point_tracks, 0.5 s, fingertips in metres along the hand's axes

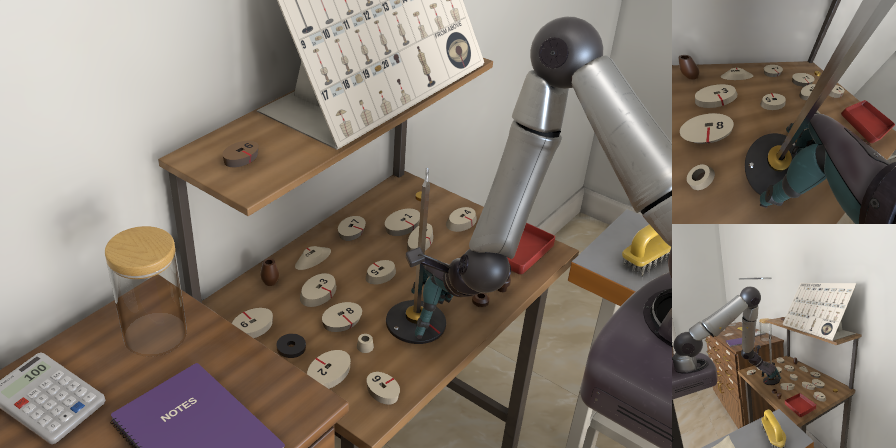R 148 154 1527, -35 75 56, 1 -59 81, 70, tips 16 -12 123, 15 104 124, 6 43 74, -10 40 66, -21 39 60. Base. Camera 1070, 0 -80 -60
0: (445.0, 259.5, 1.460)
1: (418.8, 325.2, 1.490)
2: (415.5, 291.5, 1.563)
3 thumb: (0.016, -0.012, 0.123)
4 index: (0.015, 0.104, 0.124)
5 middle: (0.006, 0.043, 0.074)
6 ring: (-0.010, 0.040, 0.066)
7 little: (-0.021, 0.039, 0.060)
base: (0.000, 0.000, 0.000)

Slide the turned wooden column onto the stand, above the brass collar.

0: (474.4, 261.9, 1.432)
1: (449.3, 323.6, 1.474)
2: (442.0, 303.8, 1.515)
3 thumb: (0.015, 0.016, 0.124)
4 index: (0.015, 0.081, 0.126)
7 little: (-0.021, 0.039, 0.059)
